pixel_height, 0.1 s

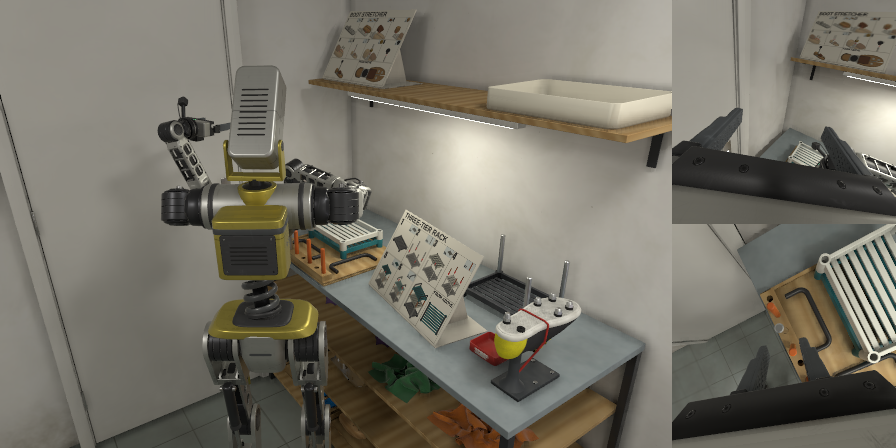R -190 705 1824, -13 92 36, 94 0 33, 42. L -420 339 1735, 47 7 88, 88 7 -47, 110. Base. Camera 914, -1 38 92, 100 3 0

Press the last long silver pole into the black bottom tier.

R289214192501500501500 L215122575500500500500 B500500500
